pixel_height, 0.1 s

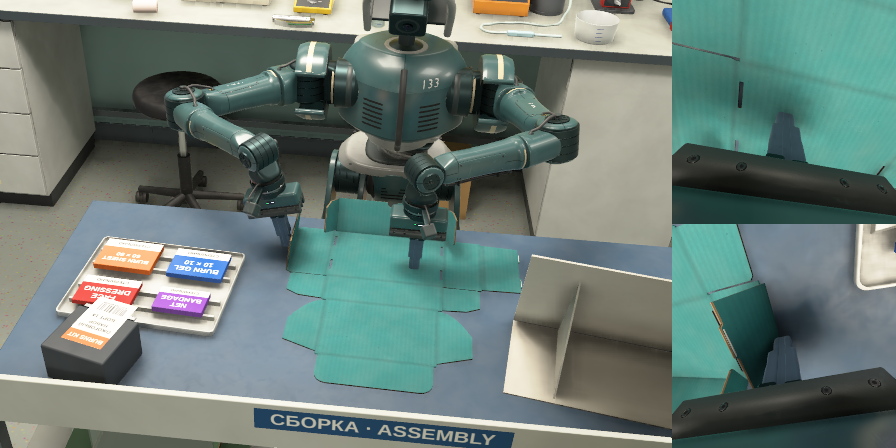R -69 988 1348, 26 97 -3, -96 26 12, 0. L 193 998 1297, 0 100 -1, -99 0 13, 0. Base. Camera 1013, 2 57 82, 100 -3 0

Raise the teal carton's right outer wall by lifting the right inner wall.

R286235033501500502501 L413265004501500500500 B500500500
